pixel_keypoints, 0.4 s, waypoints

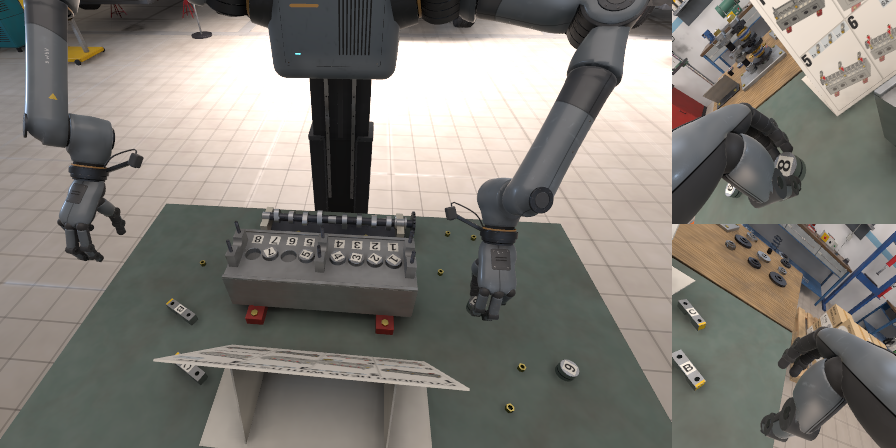R -491 38 720, 2 72 69, -26 67 -70, 61, tips 16 8 124, 27 85 125, 6 85 125, -13 40 66. L 292 160 695, 2 72 69, 9 -69 72, 28, tips 17 -25 123, 26 -69 124, 6 -70 124, -13 -41 58. Base. Camera 704, -2 -72 -69

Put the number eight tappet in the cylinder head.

R241461500286504503257548497t500500500i500500500m500500500r500500499 L641494399622552406624572419t501489497i500506499m500507498r500499499 B500500500
